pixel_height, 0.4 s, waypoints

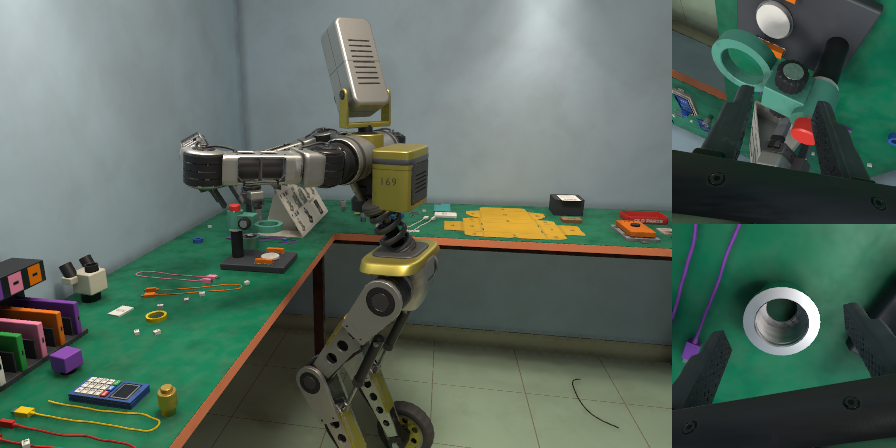R -297 450 1701, 0 100 0, 47 0 -88, 90. L -313 315 1436, 33 83 45, -94 26 21, 47. Base. Camera 540, 0 26 97, 100 1 0

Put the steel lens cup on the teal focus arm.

R249231056500500500501 L231201225 B500500500
